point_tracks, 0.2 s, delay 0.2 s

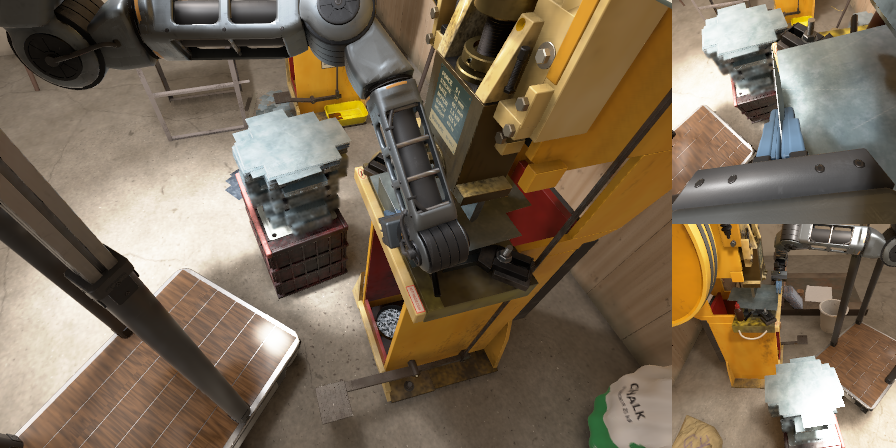R 117 -15 760, -16 -21 97, 96 -25 11, 5. Camera 1373, -1 -62 -79
0: (412.3, 228.6, 0.645)
1: (385.6, 217.3, 0.759)
2: (397.0, 214.4, 0.762)

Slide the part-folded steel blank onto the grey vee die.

0: (412.8, 229.4, 0.646)
1: (379.1, 219.1, 0.758)
2: (403.5, 212.9, 0.764)
